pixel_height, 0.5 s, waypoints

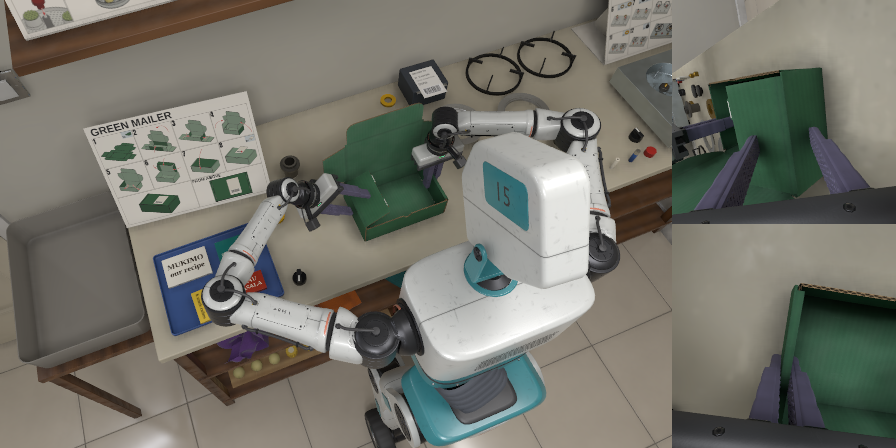R 241 1245 825, 0 100 0, -93 0 -37, 9. L 30 1202 732, 68 67 29, -62 74 -26, 65. Base. Camera 1280, -2 87 48, 100 2 0

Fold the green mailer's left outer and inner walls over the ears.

R429181033499499500497 L357207044482500541483 B500500500
